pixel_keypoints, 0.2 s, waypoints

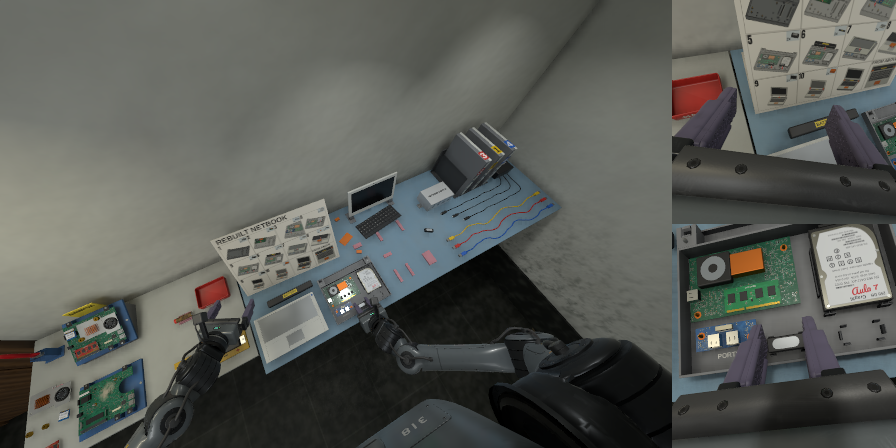R 102 318 889, -31 -17 94, 89 -41 21, 39. L -315 253 696, -3 -40 92, 100 -3 2, 94. Base. Camera 967, 0 -46 -89

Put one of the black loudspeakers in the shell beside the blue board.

R539644500517624498532611502 L381670500417619500380621500 B500500500
